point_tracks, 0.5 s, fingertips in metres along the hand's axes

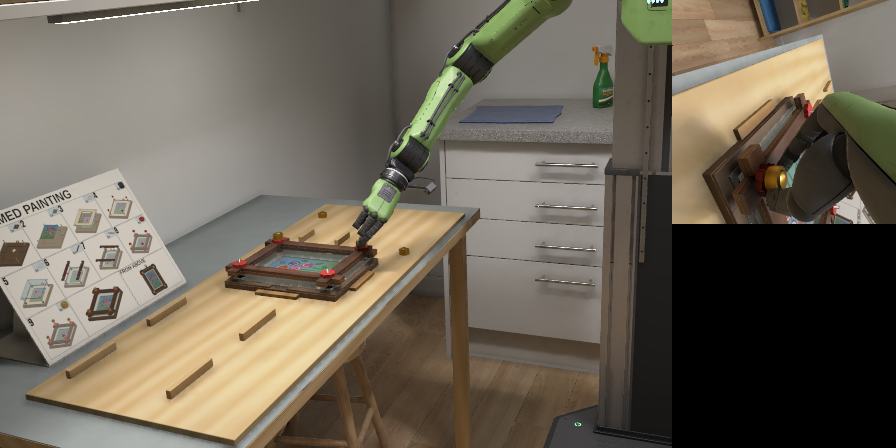R 58 37 1765, -51 78 37, -21 31 -93, 9, tips 14 29 124, 16 62 125, 6 44 71, -10 40 63. Base. Camera 648, -7 -95 -30
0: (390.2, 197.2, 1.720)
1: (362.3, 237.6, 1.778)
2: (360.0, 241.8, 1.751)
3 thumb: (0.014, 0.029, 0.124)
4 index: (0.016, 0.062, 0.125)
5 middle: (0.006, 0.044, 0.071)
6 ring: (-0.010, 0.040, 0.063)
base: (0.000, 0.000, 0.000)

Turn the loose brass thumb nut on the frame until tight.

0: (385.8, 196.8, 1.707)
1: (363.1, 237.7, 1.773)
2: (359.6, 240.6, 1.756)
3 thumb: (0.017, 0.046, 0.119)
4 index: (0.018, 0.047, 0.120)
5 middle: (0.006, 0.044, 0.065)
6 ring: (-0.010, 0.042, 0.057)
